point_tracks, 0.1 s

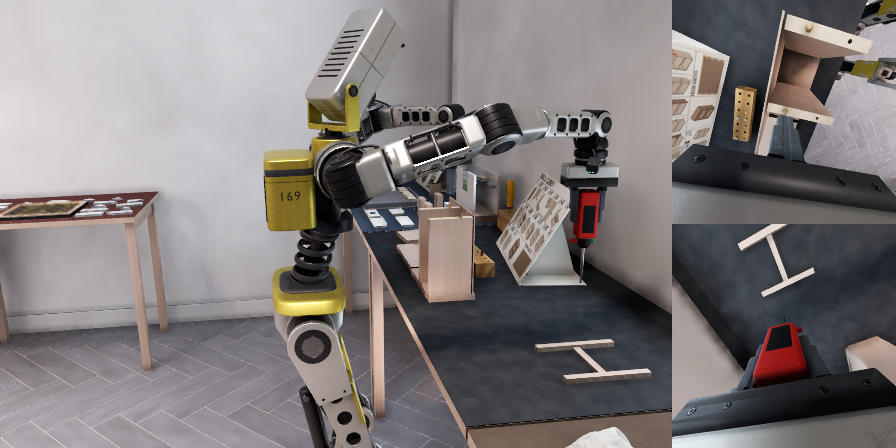R 567 -17 1352, 3 97 25, -100 1 9, 42. L 325 -98 1694, 4 97 25, -99 7 -9, 0. Base. Camera 1432, -3 -97 -25
0: (588.9, 163.3, 1.322)
1: (598.9, 215.6, 1.349)
2: (570.7, 215.8, 1.355)
10: (449.6, 146.5, 1.664)
11: (445.8, 188.9, 1.693)
12: (452.7, 188.4, 1.695)
base: (0.000, 0.000, 0.000)

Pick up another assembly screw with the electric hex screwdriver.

0: (591.3, 165.6, 1.327)
1: (599.2, 217.5, 1.355)
2: (575.6, 217.9, 1.360)
10: (449.3, 146.5, 1.663)
11: (445.6, 188.8, 1.693)
12: (452.5, 188.4, 1.695)
